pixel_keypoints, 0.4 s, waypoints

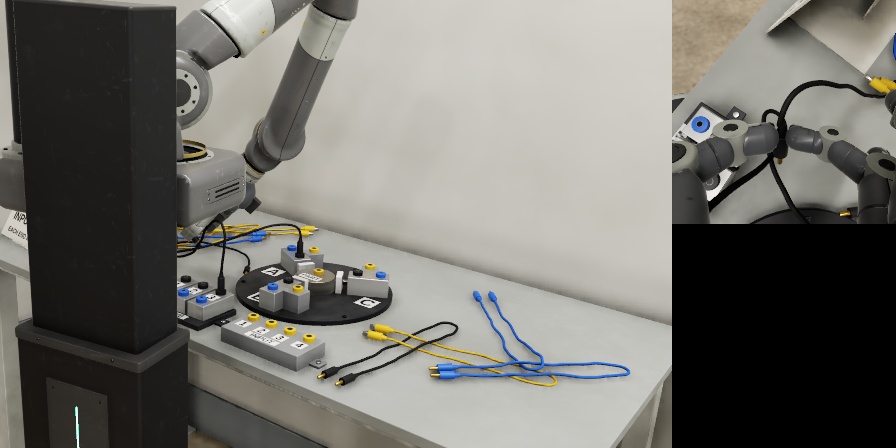R -298 14 1612, -68 65 34, 12 -35 93, 5, tips 0 -17 158, 30 94 177, 0 12 161, -30 94 176. Base. Camera 636, 6 -95 -30

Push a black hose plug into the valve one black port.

R390490484340540474341536472t500517489i500500500m500472480r500501500 B500500500
